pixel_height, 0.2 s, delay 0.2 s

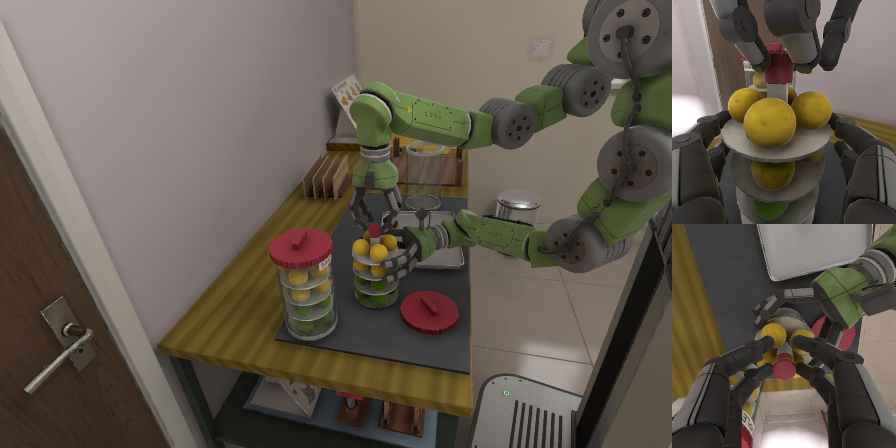R 57 421 736, -1 100 0, 93 1 -36, 19, tips 18 -18 146, 18 18 146, -18 21 148, -18 -20 148. L 50 505 725, -95 3 -31, -31 0 95, 100, tips 18 51 147, 18 -65 145, -18 -71 147, -18 71 147. Base. Camera 632, -4 50 87, 100 8 0

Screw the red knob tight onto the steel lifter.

R380223210500583500501t500500500i500500500m500491497r500508498 L374254127500500500484t500483499i500522503m500500500r500499500
